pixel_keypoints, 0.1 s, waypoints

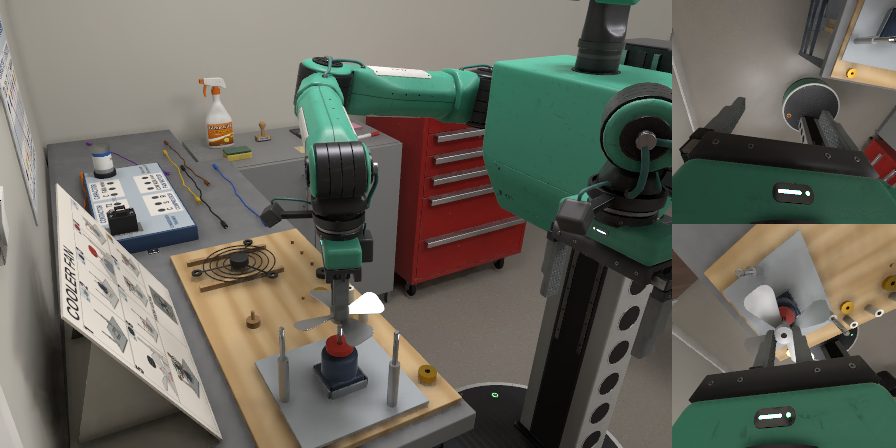R 6 118 764, 1 90 44, -10 -44 89, 25. L 282 97 577, 0 89 45, -45 -40 80, 110. Base. Camera 605, 1 -90 -44

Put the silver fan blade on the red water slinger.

R503514503504629517502617488 L782483500710588499809684499 B500500500
